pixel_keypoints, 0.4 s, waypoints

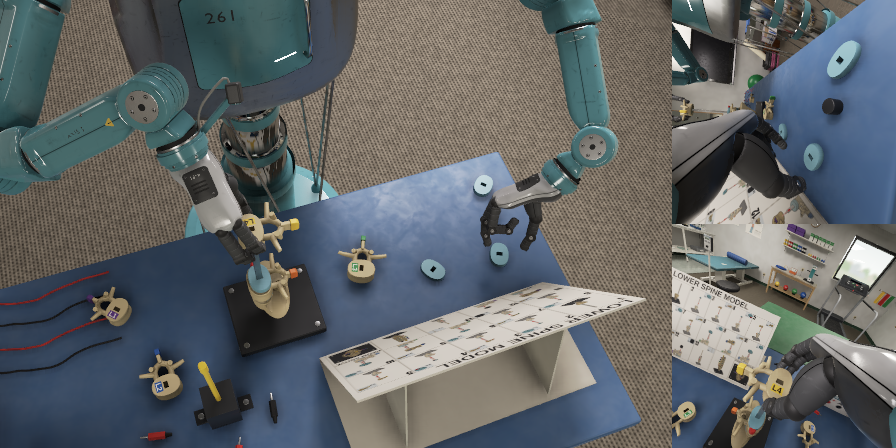R -118 8 963, 31 39 87, 25 85 -47, 43, tips 15 18 124, 24 76 125, 6 77 125. L 299 30 1243, -7 88 47, 99 10 -4, 32, tips 15 -14 124, 15 -79 125, 6 -43 74. Base. Camera 1151, 1 -48 -87

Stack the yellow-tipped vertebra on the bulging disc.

R381498575415524563421567573t502521496i499489498m500489498 L681432500685526500652522500t500500500i500500500m500500500
